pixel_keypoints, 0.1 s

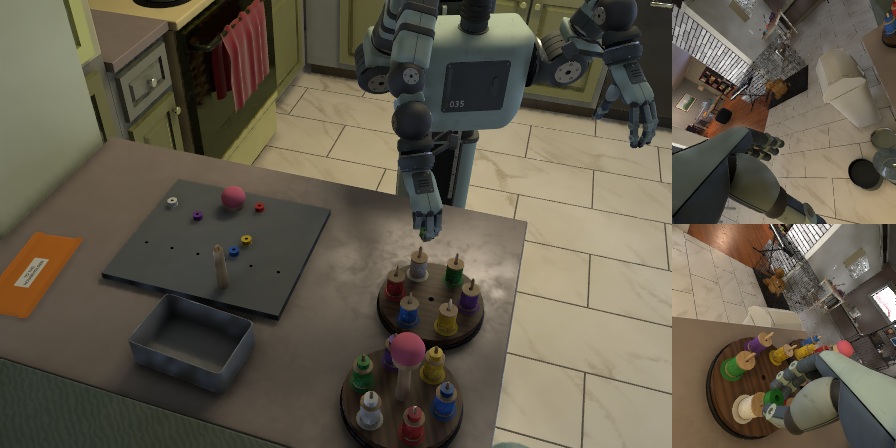R 166 11 1181, 0 75 66, 20 65 -73, 14, tips 12 25 104, 20 52 105, 5 53 105, -8 35 49. L 511 -174 1161, -1 75 66, -38 -61 70, 81, tips 13 10 103, 18 -89 104, 3 -89 105, -11 -90 102. Base. Camera 910, 0 -75 -66

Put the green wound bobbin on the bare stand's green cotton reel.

R616435482606508479610518487t501508498i499496499m500497499r500500500 L799266500 B500500500
